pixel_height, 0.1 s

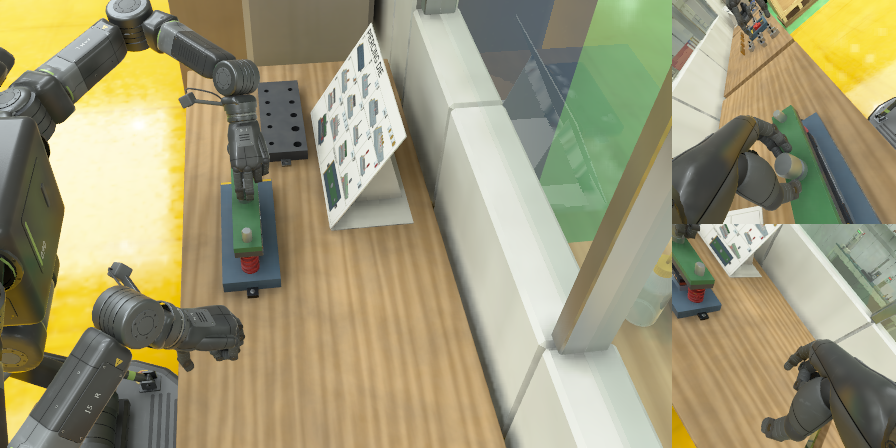R -180 944 581, 0 100 0, 85 0 53, 47, tips 15 4 124, 15 90 125, 6 43 74, -10 40 66, -21 39 60. L -177 1004 1017, 0 100 0, -21 0 98, 37, tips 16 -20 124, 24 -73 125, 6 -72 125, -10 -41 59, -22 -40 53. Base. Camera 1163, 1 74 67, 100 -1 0

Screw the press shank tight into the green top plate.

R213351219500500500501t500500500i500500500m500500500r500500500l500500500 L242185158500454500501t500500500i500500500m500500500r500502504l501500505 B500500500
